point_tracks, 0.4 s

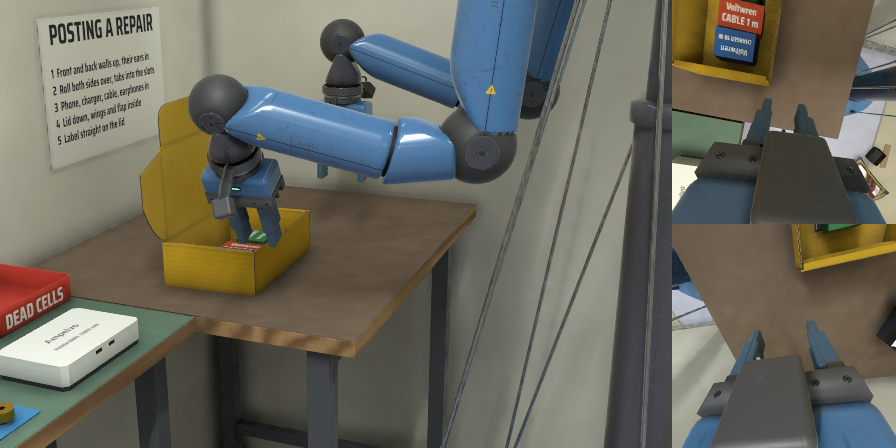R 11 -91 1545, 0 95 30, -95 -10 31, 62. L -107 13 1237, 16 71 69, 95 9 -31, 35. Base. Camera 492, 0 -96 -29
0: (341.5, 102.4, 1.509)
1: (363.8, 172.8, 1.533)
2: (319.2, 169.1, 1.558)
10: (237.8, 167.6, 1.154)
11: (276.1, 234.0, 1.229)
12: (240.2, 230.3, 1.246)
base: (0.000, 0.000, 0.000)

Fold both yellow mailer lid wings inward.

0: (339.4, 103.7, 1.517)
1: (361.9, 173.7, 1.539)
2: (317.5, 170.2, 1.565)
10: (235.9, 167.1, 1.161)
11: (274.3, 233.5, 1.235)
12: (238.6, 230.0, 1.252)
base: (0.001, 0.000, -0.001)
